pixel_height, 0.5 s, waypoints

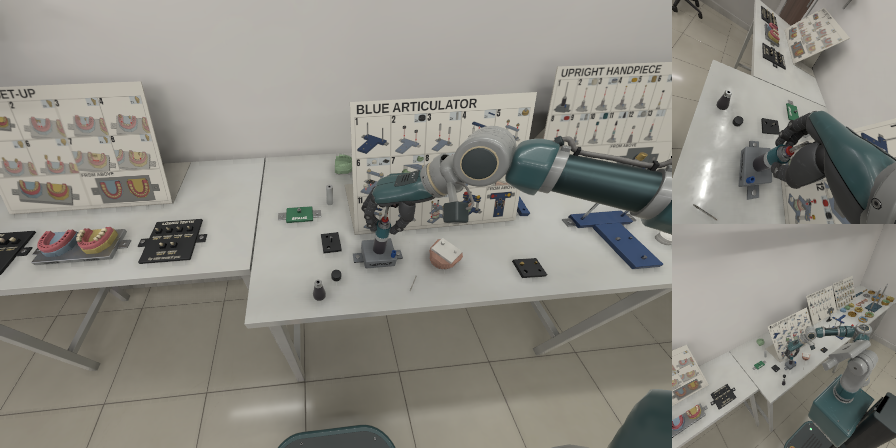R 97 408 351, -5 100 4, -93 -6 37, 23, tips 15 28 125, 25 66 125, 7 66 125, -10 43 56, -22 42 51. Base. Head -6 49. Camera 520, 0 75 66, 100 0 0

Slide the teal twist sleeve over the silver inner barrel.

R383225111500500500512t500494500i500506500m500506500r500499502l500499501
